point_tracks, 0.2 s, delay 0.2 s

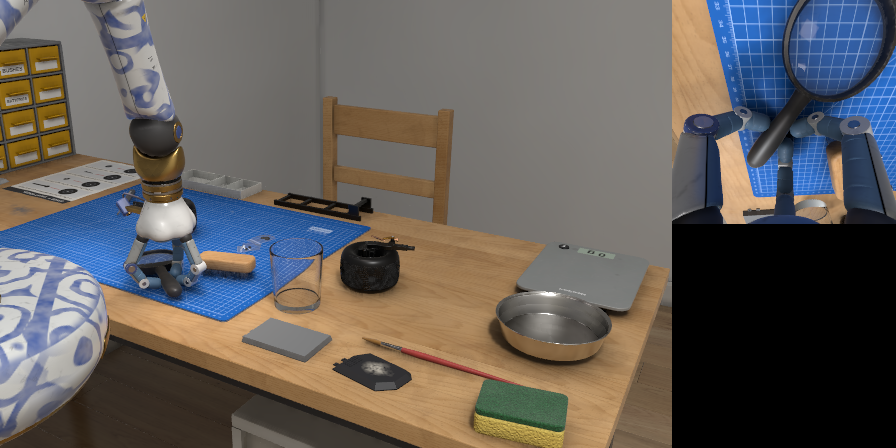R -261 96 1115, 1 92 39, 87 -19 45, 22, tips 0 -25 133, 13 9 130, -13 10 131. Camera 483, 0 -94 -35
0: (164.3, 213.2, 1.069)
1: (158.8, 285.8, 1.106)
2: (184.6, 279.7, 1.125)
3: (0.000, -0.025, 0.133)
4: (0.013, 0.009, 0.130)
5: (-0.013, 0.010, 0.131)

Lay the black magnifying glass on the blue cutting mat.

0: (163.4, 202.9, 1.063)
1: (155.5, 276.7, 1.099)
2: (186.3, 269.6, 1.121)
3: (0.000, -0.027, 0.132)
4: (0.018, 0.011, 0.130)
5: (-0.019, 0.012, 0.131)
